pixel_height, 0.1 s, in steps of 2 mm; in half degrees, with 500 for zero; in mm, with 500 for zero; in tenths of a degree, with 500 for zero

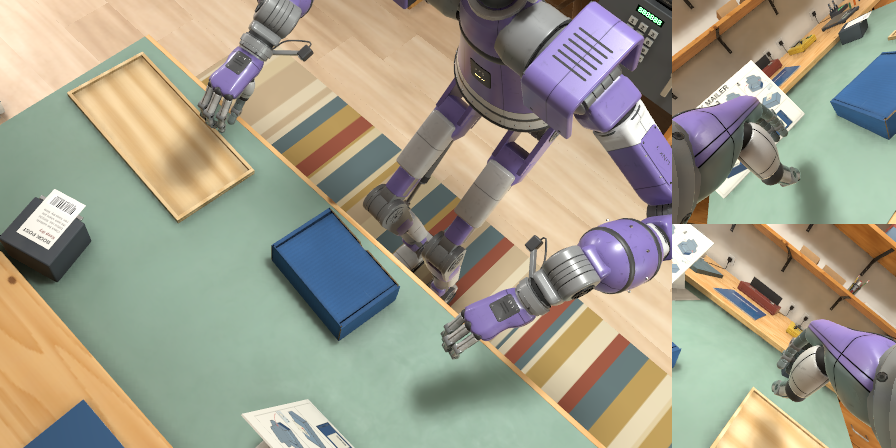R -120 1215 909, -23 93 -30, -56 -38 -74, 20, tips 15 30 124, 21 64 125, 4 65 125, -13 65 122. L 317 1260 508, -19 98 -8, 90 21 38, 51, tips 15 -14 125, 21 -80 125, 4 -80 125, -13 -81 121. Base. Camera 2167, 6 87 50, 100 -7 0

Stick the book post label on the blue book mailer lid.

R225121476500500500499t500500500i500500500m500500500r500500500 L464334453500500500501t500500500i500500500r500500500 B525470505
